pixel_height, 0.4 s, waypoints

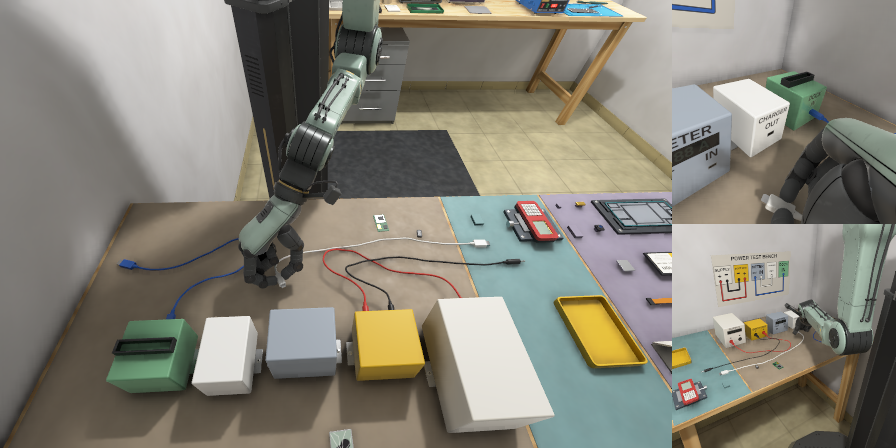R -97 535 307, 18 92 -35, -89 0 -46, 2, tips 23 40 129, 24 68 131, 8 54 77, -13 52 68. Base. Camera 564, 2 76 65, 100 -3 0

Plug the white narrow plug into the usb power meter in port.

R282288027508520504498t501509496i502491495m500500499r500500500
